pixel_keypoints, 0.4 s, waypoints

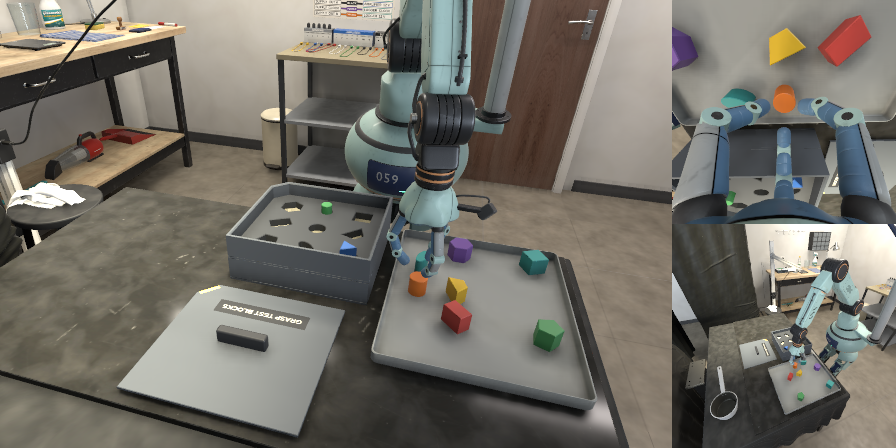R 147 63 779, -4 86 51, -73 33 -60, 37, tips 0 -27 147, 23 13 147, -23 13 146. Base. Camera 1280, 3 -86 -51

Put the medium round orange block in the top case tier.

R590490524592568523570588520t500500500i500500500m500500500 B500500500
